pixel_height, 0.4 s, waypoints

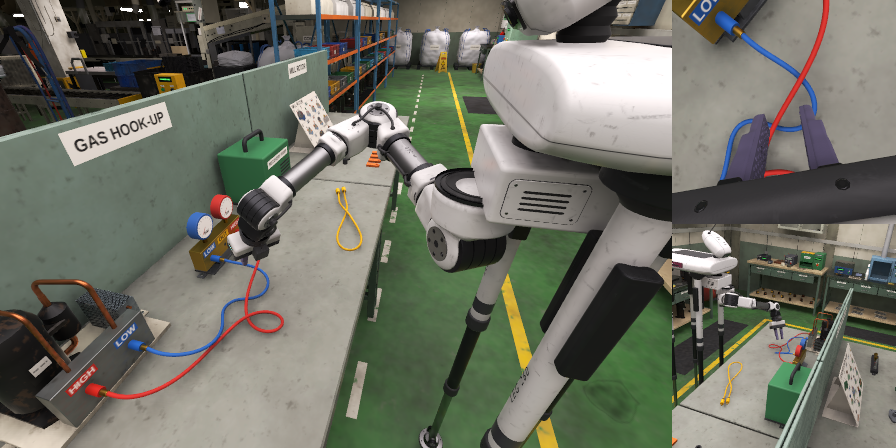R -225 502 613, -30 87 40, 80 0 60, 30. Base. Camera 637, -1 55 84, 100 2 0

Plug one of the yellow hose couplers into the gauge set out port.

R286230128500532500500 B500500500
